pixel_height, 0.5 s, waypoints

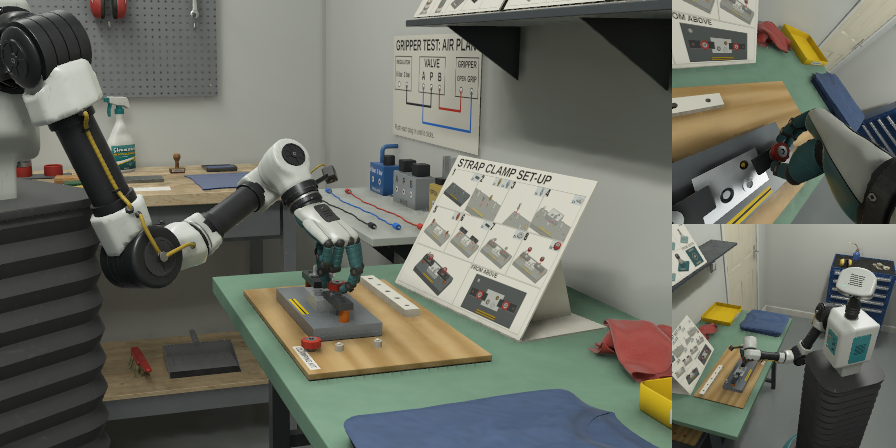R 4 387 1458, 0 100 0, 78 0 -62, 28, tips 15 24 125, 24 67 126, 7 67 125, -10 42 56, -22 42 51. Base. Camera 481, 0 19 98, 100 0 0

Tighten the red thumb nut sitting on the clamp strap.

R337282093500402500508t500498500i500506500m500506500r500499506l500497505 B500500500
